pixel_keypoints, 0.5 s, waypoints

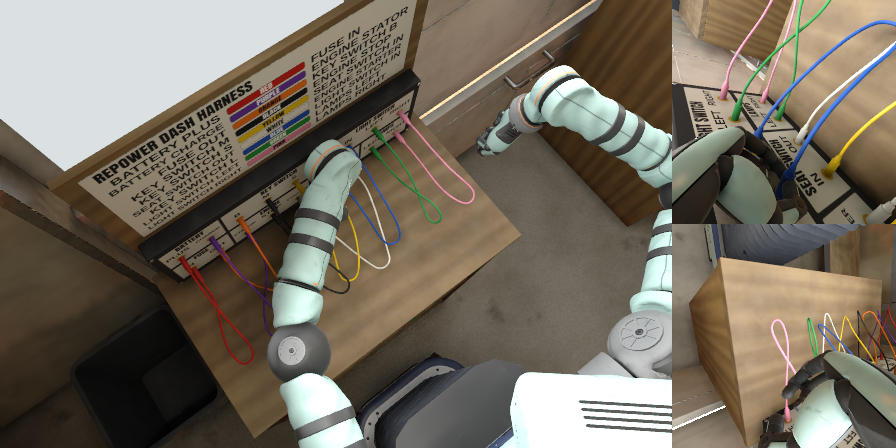R 292 -181 1013, -9 -38 92, -54 79 27, 10, tips 14 23 90, 15 56 92, 6 36 62. L -19 -104 1038, -50 14 86, -69 54 -49, 0, tips 17 -30 89, 16 -47 92, 6 -38 53. Base. Camera 1075, 0 -31 -95

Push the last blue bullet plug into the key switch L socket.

R674380500655346500645370501t501500500i500500500m500500500 L517392501481419500488412500t500485492i504517488m500499499 B500500500
